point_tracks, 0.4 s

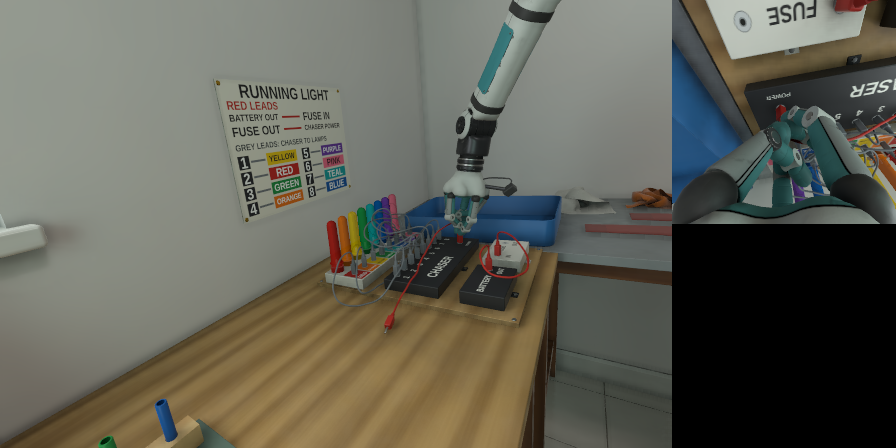R 312 15 804, -4 96 28, -99 -9 15, 23, tips 0 31 92, 7 -2 144, 9 -6 122, 8 -15 110, -10 3 145. Base. Camera 319, -13 -96 -24
0: (466.2, 181.6, 0.771)
1: (467.8, 229.8, 0.801)
2: (449.8, 228.3, 0.807)
3: (0.000, 0.031, 0.092)
4: (0.007, -0.002, 0.144)
5: (0.009, -0.006, 0.122)
6: (0.008, -0.015, 0.110)
7: (-0.010, 0.003, 0.145)
base: (0.000, 0.000, 0.000)

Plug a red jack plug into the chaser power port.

0: (467.0, 181.5, 0.770)
1: (468.9, 229.8, 0.799)
2: (450.4, 228.2, 0.806)
3: (0.000, 0.028, 0.100)
4: (-0.004, 0.000, 0.139)
5: (0.006, -0.009, 0.116)
6: (0.013, -0.018, 0.099)
7: (0.002, 0.000, 0.139)
